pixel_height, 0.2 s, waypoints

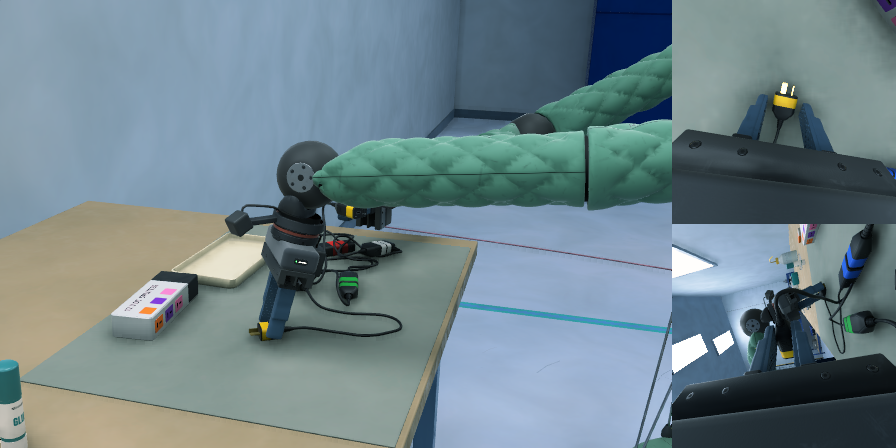R 24 339 1194, -51 0 -86, 0 100 0, 19. L -79 435 958, -24 97 -7, -27 0 96, 41. Camera 458, 1 29 96, 100 -2 0

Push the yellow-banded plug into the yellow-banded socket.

R346206119500500500481 L269324017500500500460
